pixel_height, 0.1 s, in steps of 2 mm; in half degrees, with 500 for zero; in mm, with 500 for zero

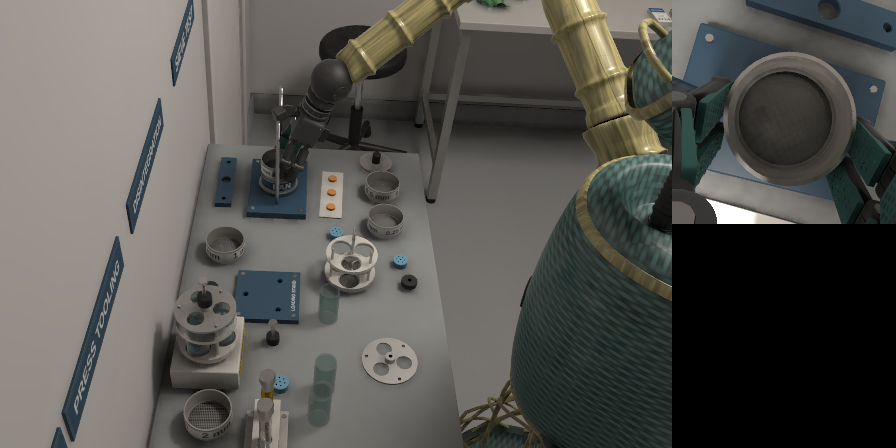R -45 984 1255, -39 92 -1, -1 0 100, 77. Camera 1868, 5 68 73, 100 -7 0

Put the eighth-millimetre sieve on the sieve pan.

R285163439500500500490
